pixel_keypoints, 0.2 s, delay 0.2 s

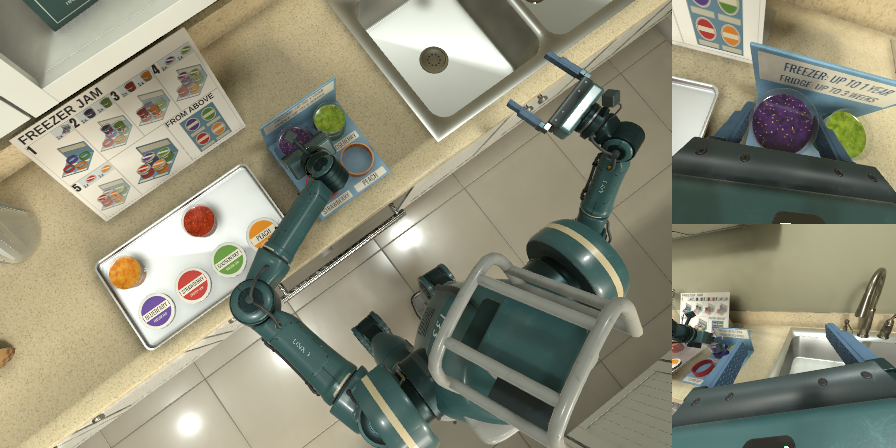R 391 -285 1005, -78 -61 17, 61 -79 -3, 110. L -100 -195 1198, -42 -45 79, 80 -59 10, 79. Base. Camera 1239, 0 -16 -99

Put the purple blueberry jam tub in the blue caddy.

R745337500 L476401528472361525442392526 B500500500
